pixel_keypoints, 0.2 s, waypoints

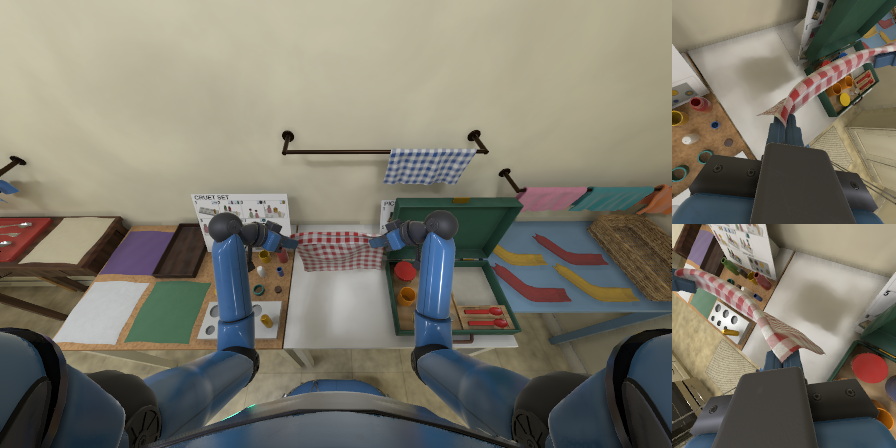R 125 59 714, -57 24 79, 71 -34 62, 6. L -138 62 714, 56 24 79, 72 33 -61, 5. Base. Head 0 50. Camera 961, 0 -62 -78

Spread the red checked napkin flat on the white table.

R568514500536527504539525496 L425517500457529504455526496 B500500500 E499500
